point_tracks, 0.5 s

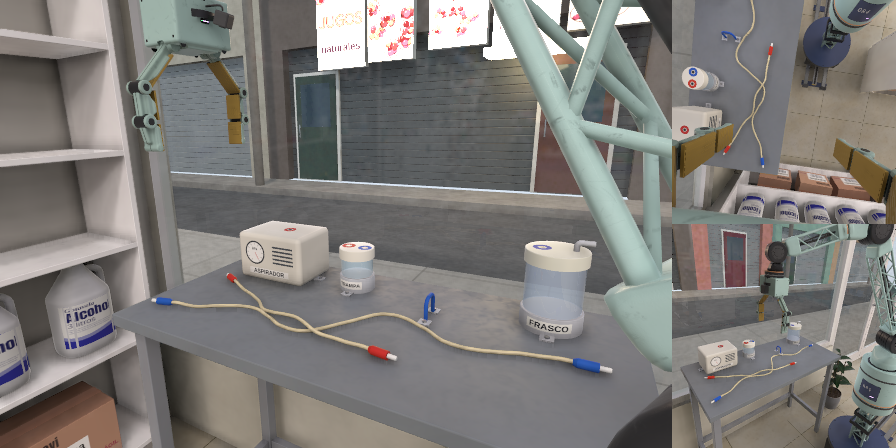R -241 -136 744, 3 97 24, -50 22 -84, 176. Base. Camera 435, -3 -97 -24
0: (192.0, 75.4, 0.715)
1: (237.6, 143.1, 0.827)
2: (152.0, 151.0, 0.662)
base: (0.000, 0.000, 0.000)

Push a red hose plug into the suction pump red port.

0: (195.1, 82.9, 0.727)
1: (232.4, 148.9, 0.823)
2: (164.7, 156.9, 0.695)
